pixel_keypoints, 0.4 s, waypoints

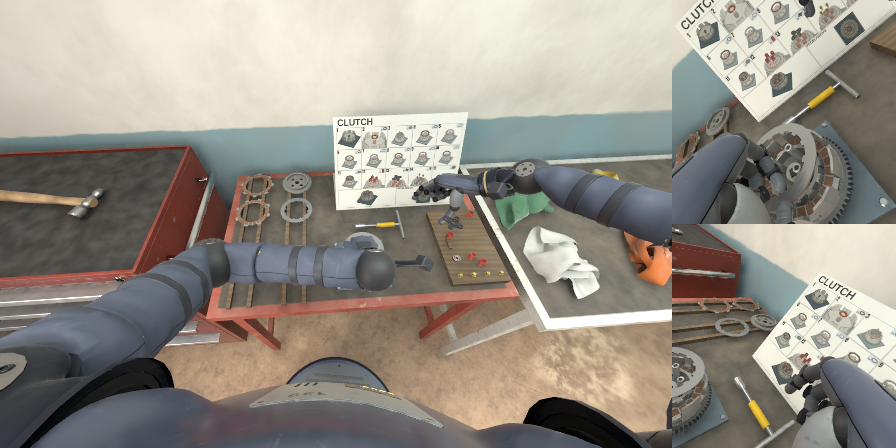R 250 -43 653, -35 63 70, -62 -71 33, 54, tips 15 0 124, 15 94 125, 6 44 74, -10 40 66, -21 39 60. L 75 106 638, 0 58 82, 7 81 -58, 2, tips 17 -34 106, 18 -58 108, 7 -44 69, -10 -41 61, -22 -40 56. Base. Camera 1475, 0 -58 -82

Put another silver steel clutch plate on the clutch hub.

R622424500600487502582462498t500500500m500499499r500500500l501500500 L533525502529563505528556498t500498499i501505497m500500500r500501500l500500500 B500500500
